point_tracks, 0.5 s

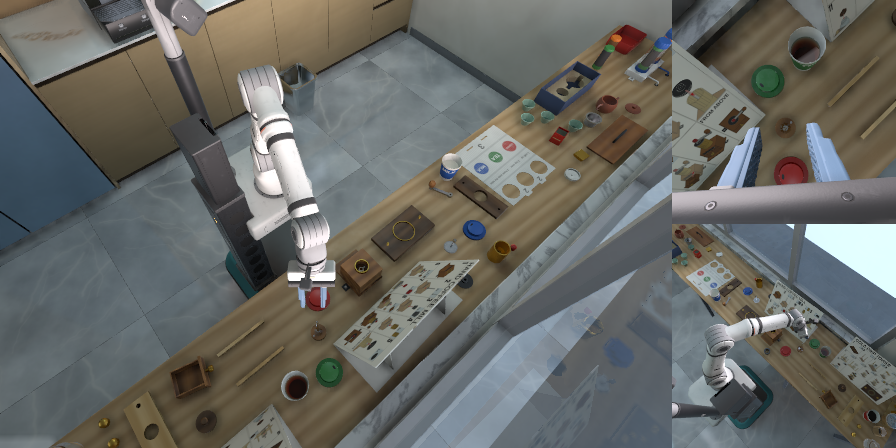R -59 197 938, -1 82 58, -100 0 -1, 40. Base. Camera 1212, 1 -50 -87
0: (310.6, 265.1, 0.869)
1: (323.7, 300.5, 0.939)
2: (300.1, 300.6, 0.938)
base: (0.000, 0.000, 0.000)

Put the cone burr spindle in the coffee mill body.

0: (311.4, 273.1, 0.911)
1: (324.0, 306.4, 0.981)
2: (301.4, 306.5, 0.980)
